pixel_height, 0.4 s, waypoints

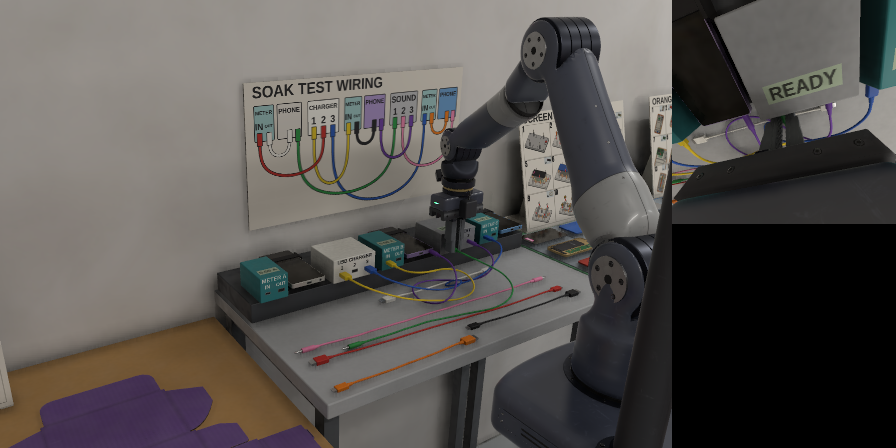R 260 525 1265, 0 100 -1, 84 0 54, 8. Base. Camera 591, 0 35 94, 100 -1 0

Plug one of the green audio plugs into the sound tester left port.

R450243067502501500492 B500500500
